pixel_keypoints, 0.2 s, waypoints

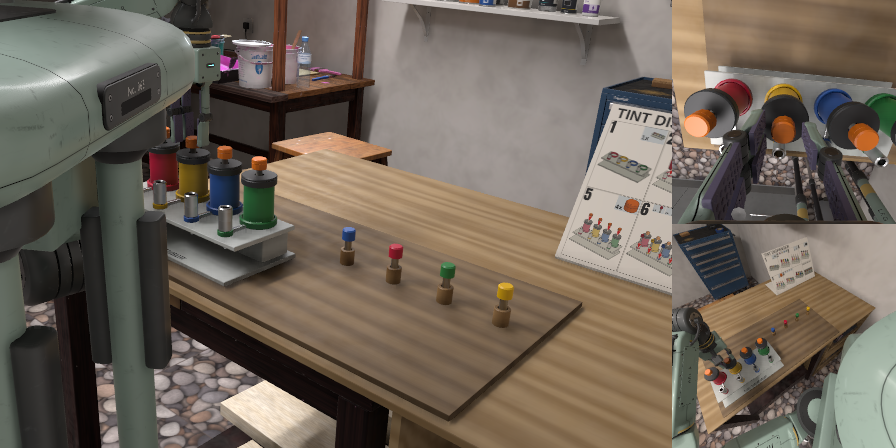R -246 -156 1205, -6 93 37, 82 26 -51, 36. Base. Camera 498, 6 -93 -36

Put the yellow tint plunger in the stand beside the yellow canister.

R362238490 B500500500
